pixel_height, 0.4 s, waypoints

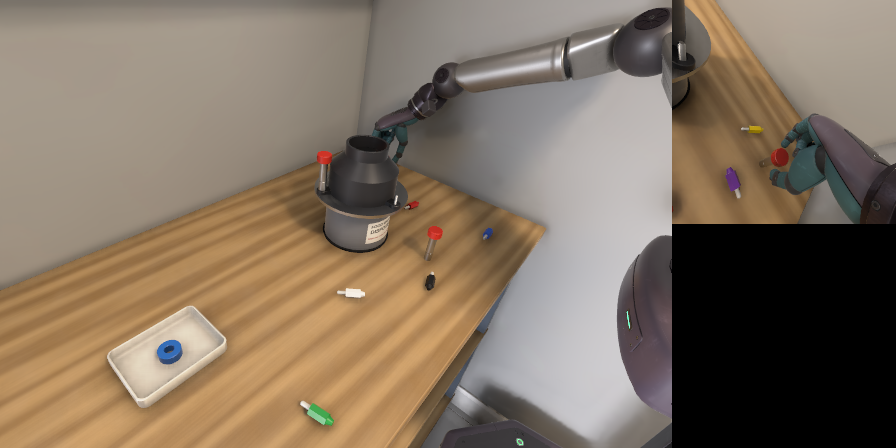R 164 407 886, 1 100 1, -95 0 31, 23, tips 15 20 124, 15 73 125, 7 43 72, -10 40 63, -22 40 56. Base. Camera 483, 5 58 81, 100 -8 0

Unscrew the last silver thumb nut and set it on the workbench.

R385140124500511500499t500500500i500500500m500501502r500500503l500500503 B500500500
